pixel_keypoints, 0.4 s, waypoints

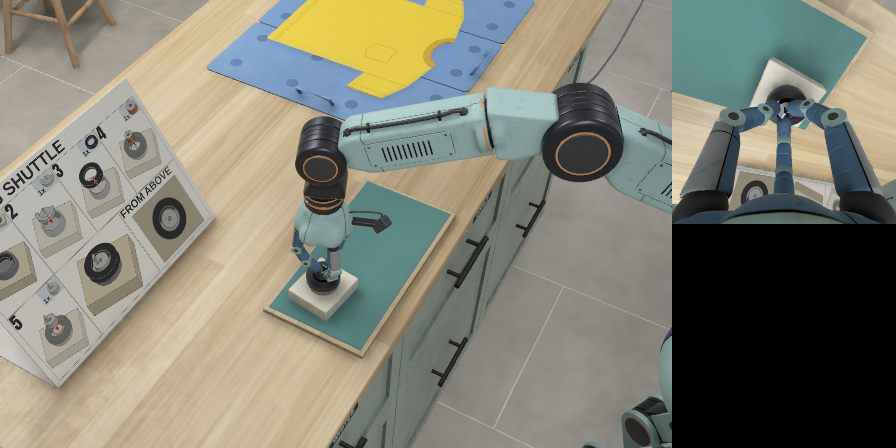R -18 68 1358, 0 68 73, -63 57 -53, 11, tips 0 -13 147, 12 6 147, -12 7 147. Base. Camera 1126, 0 -68 -74

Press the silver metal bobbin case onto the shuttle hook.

R487496509495560509481580507i499502501m500500500
